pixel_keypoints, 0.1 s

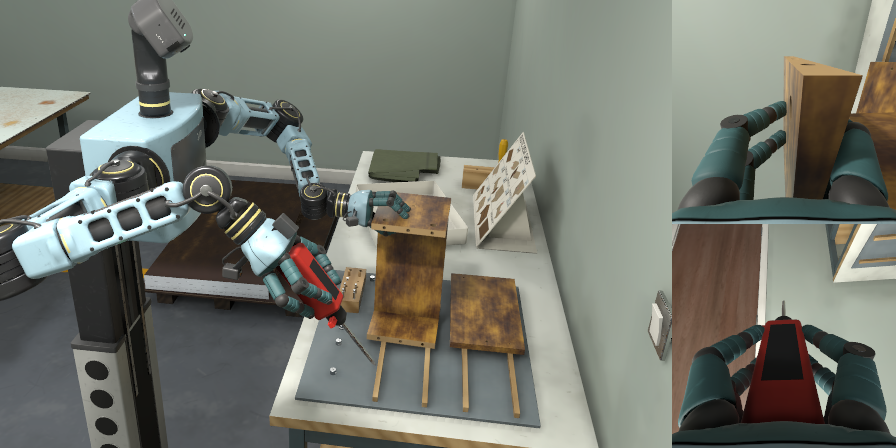R -23 102 1000, 71 68 15, 23 -43 87, 35, tips 19 -26 129, 19 25 130, -19 25 130, -19 -25 130. L 163 -25 1620, 98 14 -17, -4 88 47, 9, tips 18 23 129, 19 -2 129, -19 -2 128, -19 23 130. Base. Camera 1044, 1 -90 -44

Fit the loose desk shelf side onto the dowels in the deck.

R424518500480612507487591493t500530488i500454469m501456473r501545471 L517479503566494502567483505t500467483i500539459m501537465r501451464 B500500500
